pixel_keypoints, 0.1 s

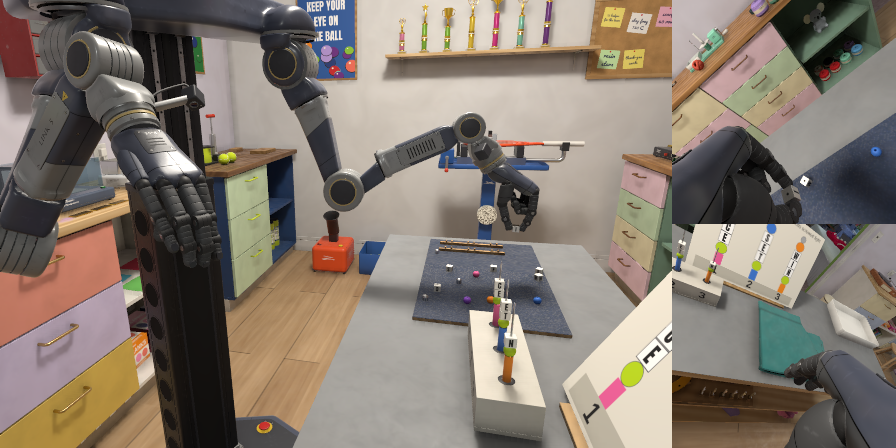R -185 21 527, 2 96 28, 75 17 -64, 96, tips 15 -12 123, 21 106 124, 4 106 125, -13 107 122, -28 104 102. L 395 2 948, 2 96 28, -97 -5 26, 4, tips 15 -33 124, 16 -60 126, 7 -44 73, -10 -40 65, -21 -39 58. Base. Camera 412, -2 -96 -28

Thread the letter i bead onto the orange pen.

R336376500325512500375540500 L683414445673498446682499448t500499499i500502499m500500500r500500501l500500500
